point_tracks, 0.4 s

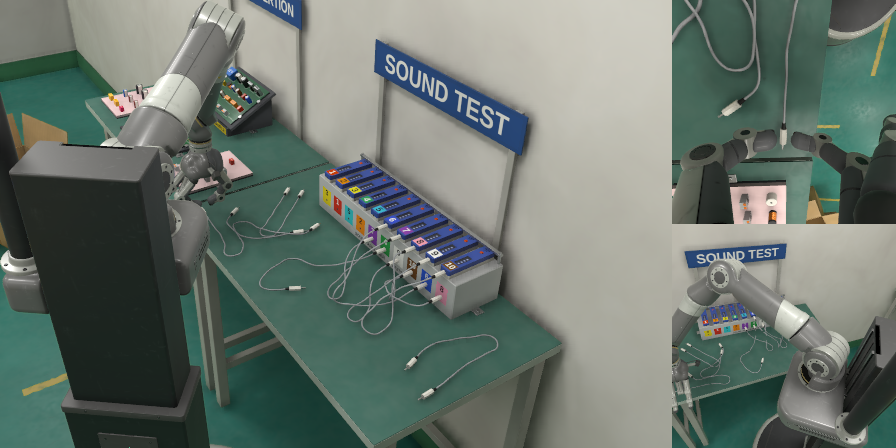R -364 -54 1964, -4 83 55, -87 25 -44, 16, tips 0 -21 158, 30 124 157, 0 19 160, -30 125 157. Base. Camera 1912, 1 -82 -57
0: (201.2, 165.5, 1.898)
1: (210.0, 201.9, 1.972)
2: (197.7, 204.9, 1.956)
3: (0.000, -0.021, 0.158)
4: (0.030, 0.124, 0.157)
5: (0.000, 0.019, 0.160)
6: (-0.030, 0.125, 0.157)
base: (0.000, 0.000, 0.000)

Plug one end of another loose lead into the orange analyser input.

0: (201.3, 175.7, 1.914)
1: (210.1, 211.4, 1.988)
2: (197.9, 214.5, 1.972)
3: (0.000, -0.020, 0.158)
4: (0.030, 0.124, 0.158)
6: (-0.030, 0.124, 0.157)
